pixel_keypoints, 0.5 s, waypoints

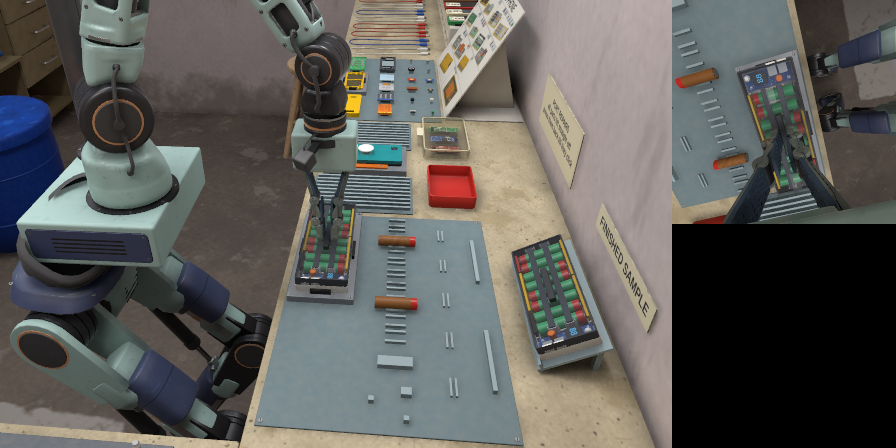R -14 6 975, 1 83 56, -100 -4 8, 9. Camera 1421, -1 -82 -57

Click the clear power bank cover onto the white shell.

R489408499504504499477502500
